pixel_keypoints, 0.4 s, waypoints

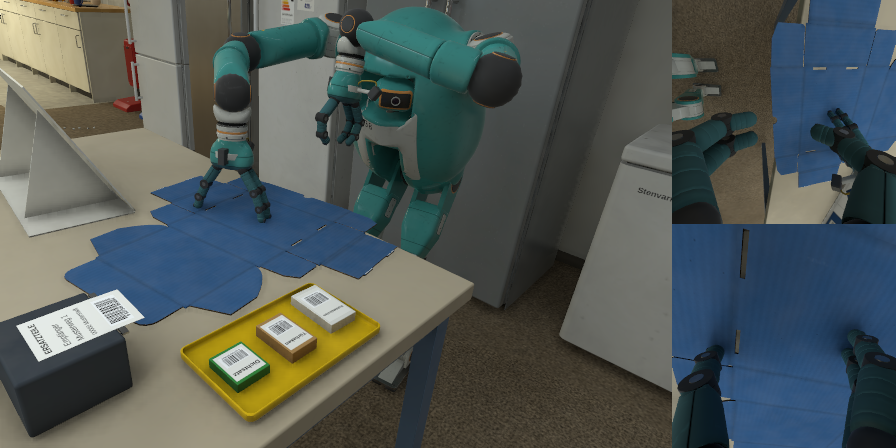R -220 -34 990, -9 93 35, 96 18 -21, 126, tips 0 -77 145, 12 77 146, -12 74 147. L -2 -175 1015, -19 94 28, -57 12 -81, 54, tips 0 36 134, 12 -35 134, -12 -35 134. Base. Camera 443, 7 -89 -45

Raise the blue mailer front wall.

R396403510366477511425494511t500507503i500488504m500499500 L513330534488405511506414514t500500500i500500500m500500500 B500500500
